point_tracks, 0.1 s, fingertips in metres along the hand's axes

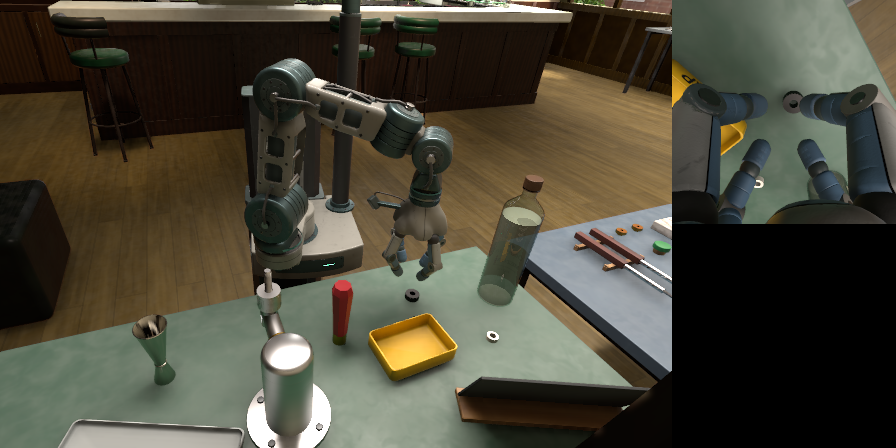R 162 87 858, -4 84 55, 88 -23 41, 48, tips 0 -34 157, 33 0 157, 0 33 157, -33 0 157. Base. Camera 1556, 4 -84 -55
0: (419.6, 216.0, 0.793)
1: (397.9, 267.8, 0.844)
2: (423.4, 259.3, 0.872)
3 thumb: (0.000, -0.034, 0.157)
4 index: (0.033, 0.000, 0.157)
5 middle: (0.000, 0.033, 0.157)
6 ring: (-0.033, 0.000, 0.157)
base: (0.000, 0.000, 0.000)

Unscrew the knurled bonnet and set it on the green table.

0: (410.8, 199.7, 0.749)
1: (386.7, 253.5, 0.806)
2: (417.2, 248.3, 0.825)
4 index: (0.034, 0.000, 0.157)
5 middle: (0.000, 0.034, 0.157)
